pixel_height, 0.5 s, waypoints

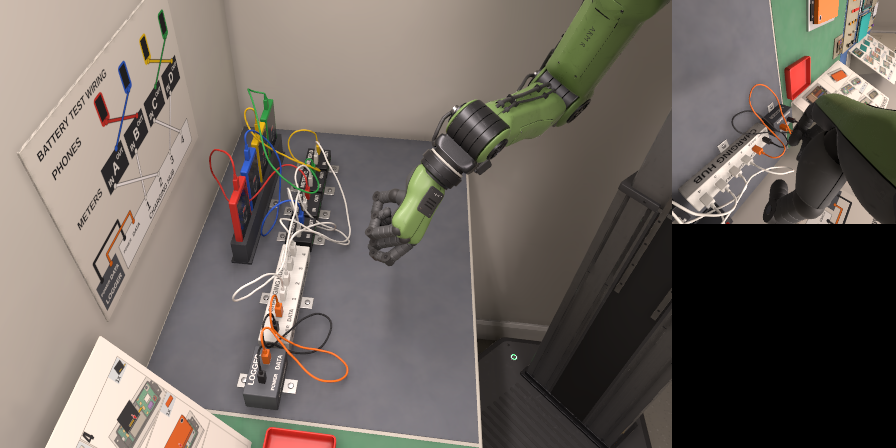R 51 635 588, -75 59 29, -10 33 -94, 28, tips 16 17 107, 16 77 108, 6 44 74, -10 40 66. Base. Camera 824, 0 73 69, 100 0 0

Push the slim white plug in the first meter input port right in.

done
